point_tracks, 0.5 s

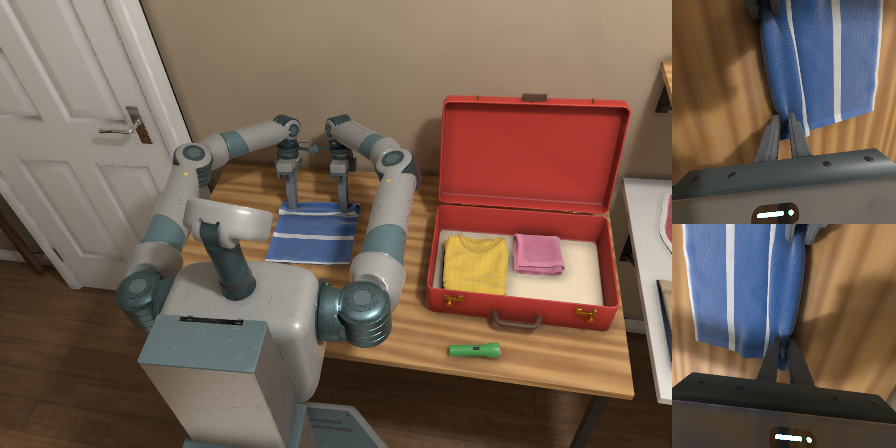R 27 -63 1823, 6 87 49, 20 -49 85, 16. L -139 -68 1857, 5 87 49, -20 49 -85, 16. Base. Camera 2050, -11 -69 -72
0: (341.2, 169.2, 1.764)
1: (342.2, 206.1, 1.808)
2: (344.4, 200.9, 1.838)
10: (289.1, 168.5, 1.799)
11: (291.0, 204.8, 1.842)
12: (293.9, 199.7, 1.873)
base: (0.000, 0.000, 0.000)

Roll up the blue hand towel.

0: (340.7, 171.3, 1.760)
1: (342.2, 207.5, 1.808)
2: (343.7, 203.9, 1.829)
10: (288.4, 170.4, 1.794)
11: (290.8, 205.8, 1.842)
12: (292.7, 202.5, 1.862)
